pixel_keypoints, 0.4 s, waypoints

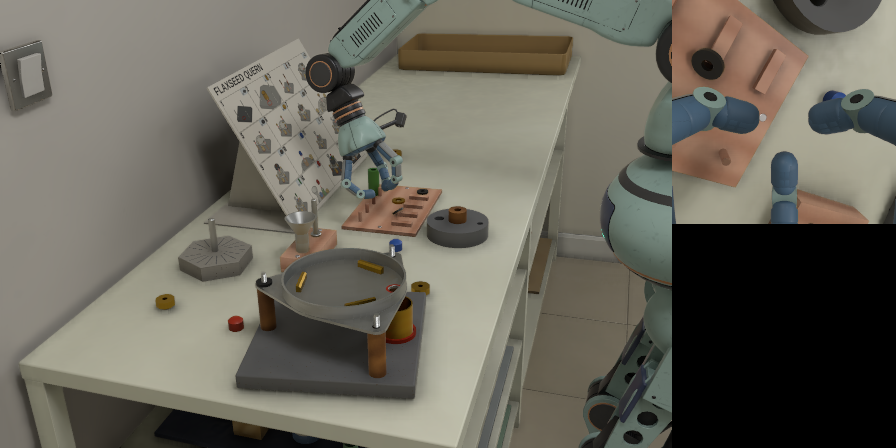R 93 -61 1507, 41 91 5, -29 18 -94, 34, tips 0 -25 132, 21 13 133, -21 13 132. Base. Camera 647, -5 -91 -41

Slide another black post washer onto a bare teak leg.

R528381542557459537553463542t500501500i500500500m500500500
